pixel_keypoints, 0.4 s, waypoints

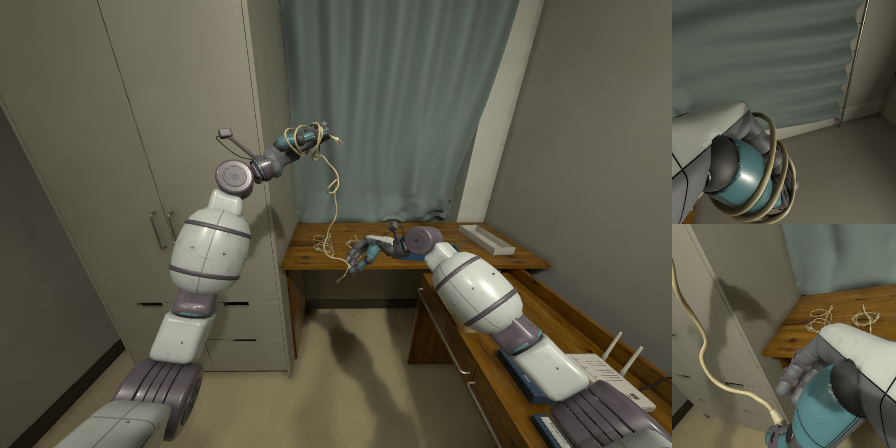R 56 137 764, -73 66 16, -13 -37 92, 36, tips 22 30 153, 30 86 155, 6 86 154. L -35 -242 577, 91 -35 -23, -9 39 -92, 0, tips 14 -49 154, 30 -59 154, 5 -62 155. Base. Head 0 23. Camera 770, 0 -92 -39

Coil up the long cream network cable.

R545536500514567496514559488t500500500i500500500m500500500 L446388500t509482495i499508498m501505498 B500500500
